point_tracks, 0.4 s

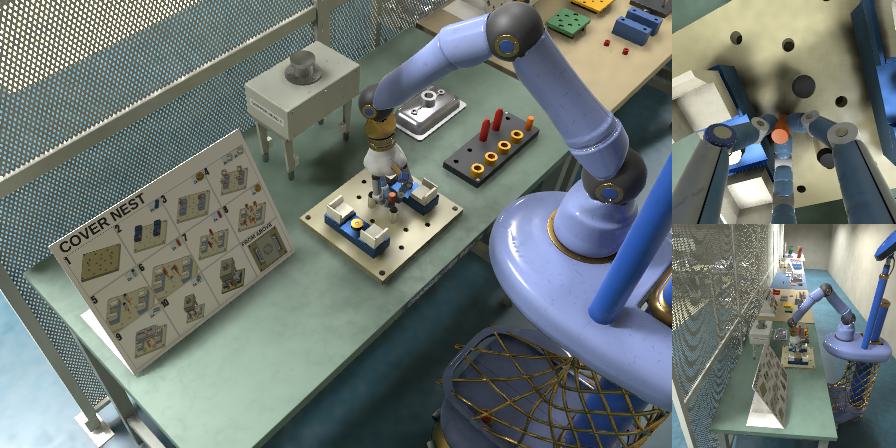R 123 -60 1499, 16 74 65, -98 5 19, 10, tips 0 -16 148, 13 3 146, -8 4 144. Base. Camera 1146, 0 -65 -76
0: (383.0, 153.9, 1.420)
1: (395.6, 196.2, 1.496)
2: (382.6, 197.0, 1.502)
3: (0.000, -0.016, 0.148)
4: (0.013, 0.003, 0.146)
5: (-0.008, 0.004, 0.144)
base: (0.000, 0.000, 0.000)

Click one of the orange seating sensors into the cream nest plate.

0: (383.3, 154.2, 1.421)
1: (396.6, 196.4, 1.497)
2: (382.3, 197.2, 1.503)
3: (0.000, 0.006, 0.136)
4: (-0.015, -0.010, 0.125)
5: (0.016, -0.011, 0.124)
